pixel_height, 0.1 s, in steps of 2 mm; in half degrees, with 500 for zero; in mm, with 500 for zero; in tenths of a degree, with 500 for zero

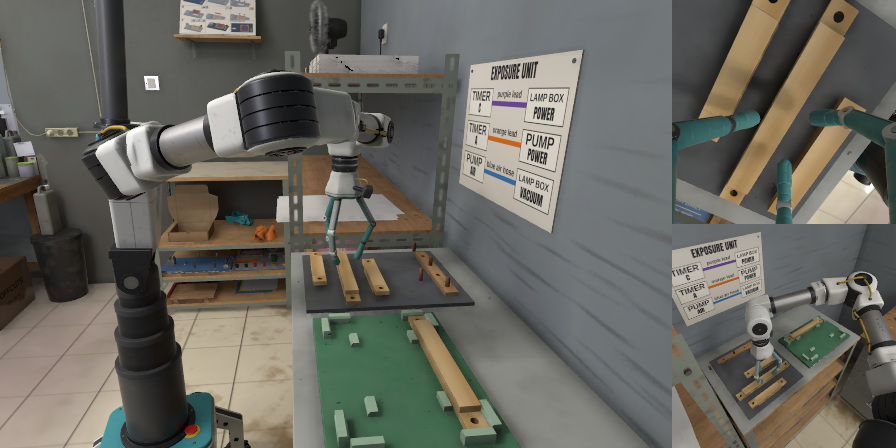R 19 371 918, -1 100 -1, -99 -1 -10, 54, tips 0 -33 200, 29 17 200, -29 17 200. Base. Camera 1307, 0 30 95, 100 -1 0

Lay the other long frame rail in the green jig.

R342255467501500500501t500500500i501500501m500500500 B500500500
